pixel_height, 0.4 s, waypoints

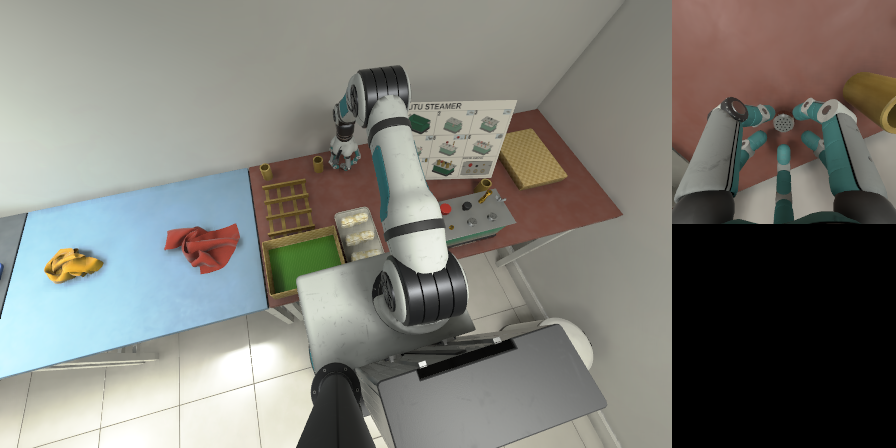R 33 903 715, 0 100 0, -29 0 96, 46, tips 0 -31 146, 30 -10 147, 19 25 147, -19 25 147, -29 -10 147. Base. Camera 936, 0 90 43, 100 0 0

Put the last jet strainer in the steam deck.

R343164014500500500486t500507501i490503500m495493500r505494500l508503500 B500500500
